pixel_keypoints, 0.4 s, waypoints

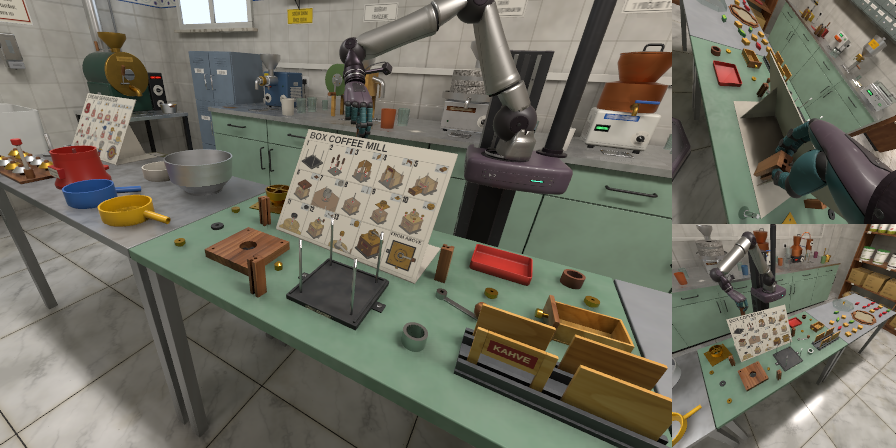R 73 -263 889, -4 89 45, 17 45 -88, 18, tips 15 30 124, 24 63 125, 6 63 125, -10 41 57, -22 41 51. Base. Camera 419, 4 -89 -45

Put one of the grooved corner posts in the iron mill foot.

R536223372532303374531304386t501513496i499493498m500494498r499501499l500501499
